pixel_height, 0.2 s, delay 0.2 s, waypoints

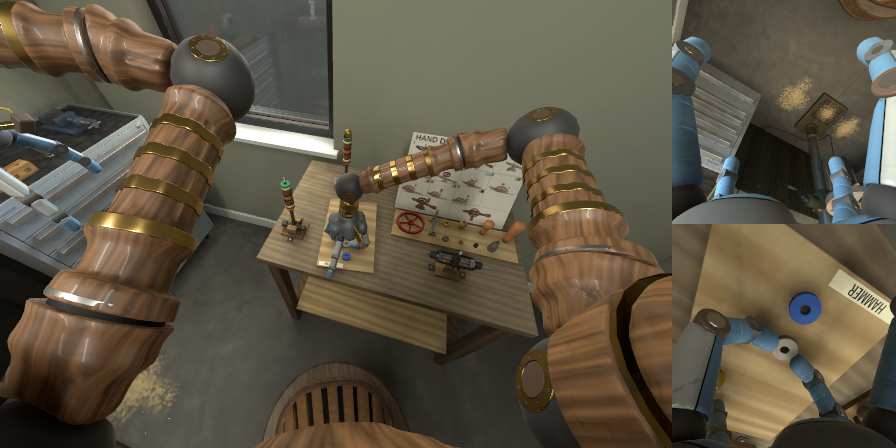R 39 743 489, 0 100 0, -91 0 41, 25, tips 0 -21 163, 140 0 163, 0 23 163, -140 0 162. L -576 333 319, -2 100 5, 88 4 -47, 195, tips 0 110 179, 110 0 179, 0 -110 179, -110 0 179. Camera 760, 0 79 62, 100 0 0

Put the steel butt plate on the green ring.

R345233080500501501485t500506496i488500508m500491494r510500508 L034200427500500500500
